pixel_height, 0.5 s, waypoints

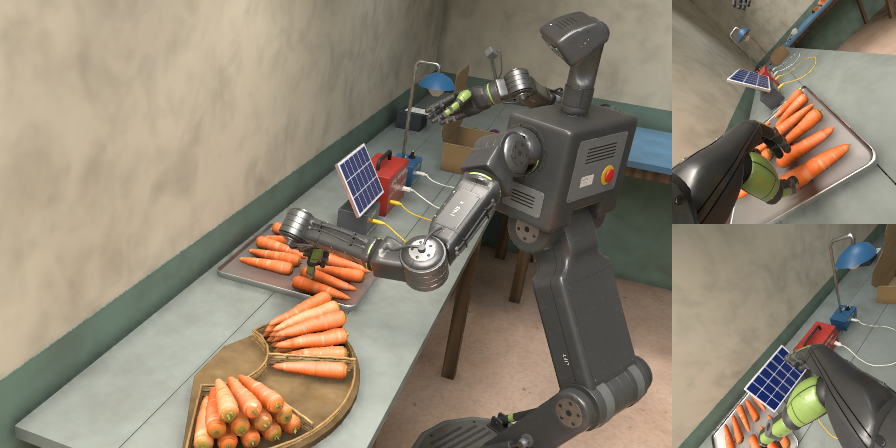R 323 527 1970, -82 49 -30, -21 24 95, 96, tips 15 -12 123, 21 106 124, 4 106 125, -13 107 122, -28 104 102. L 30 837 1612, 0 97 23, -34 22 -92, 34, tips 14 -22 124, 24 -71 125, 6 -71 125, -10 -40 66, -22 -39 60. Base. Camera 915, 4 41 91, 100 -9 0

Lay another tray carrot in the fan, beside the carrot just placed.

R437112388500500500500 L314284027507501497501t500499500i500500500m500500500r500500500l500500500 B500500500
